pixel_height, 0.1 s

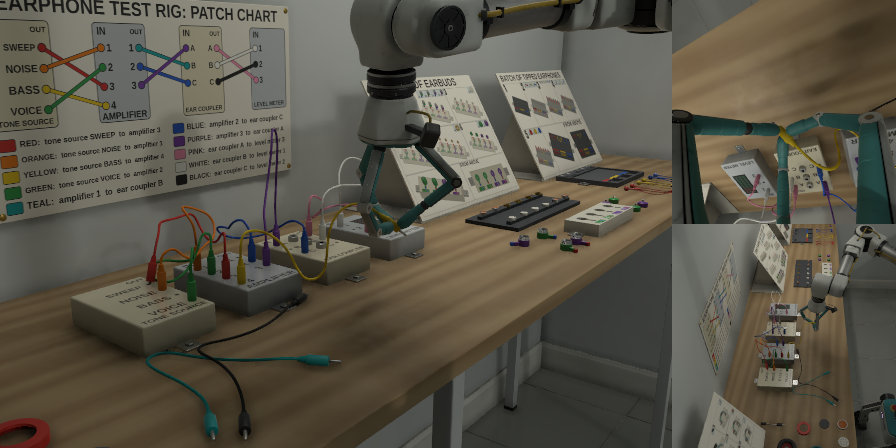R 74 249 873, 3 99 16, -100 3 2, 9, tips 0 -13 164, 9 5 165, -8 3 166. Base. Camera 318, 0 25 97, 100 0 0

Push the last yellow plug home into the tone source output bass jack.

R372239083505522511491t500504499i489496494m513496493 B500500500
